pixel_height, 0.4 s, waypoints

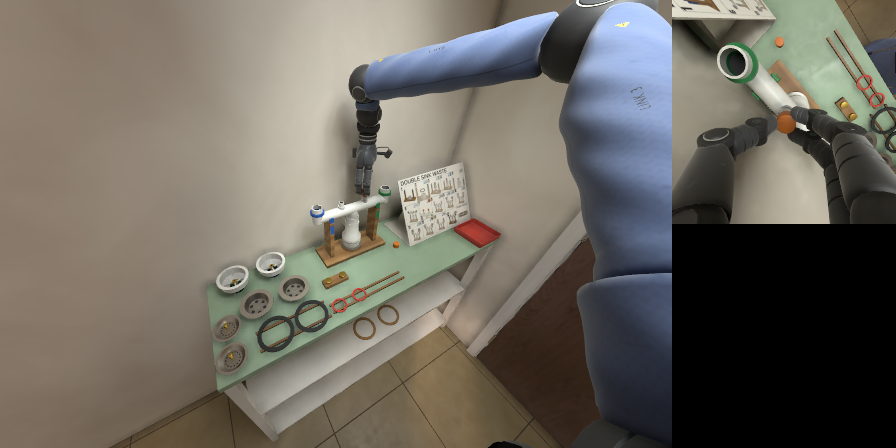R 110 427 760, 3 100 0, -29 1 -96, 13, tips 0 -19 176, 15 17 178, -15 16 177. Base. Head -8 38. Camera 716, 0 62 78, 100 0 0

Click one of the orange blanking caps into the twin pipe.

R364190279500500499487t500530485i500475488m500479491 B500500500 E501500
